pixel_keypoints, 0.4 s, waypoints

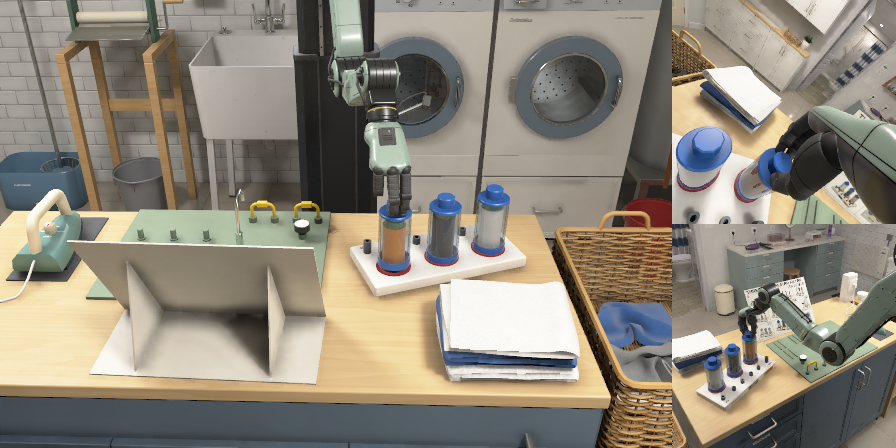R 123 -44 1396, 3 86 51, 5 50 -86, 30, tips 19 30 149, 31 78 150, 8 79 149, -14 52 68. Camera 1725, -2 -86 -51

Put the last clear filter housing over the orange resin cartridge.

R559388500562462494555472507t504515497i499491498m500493497r500500500
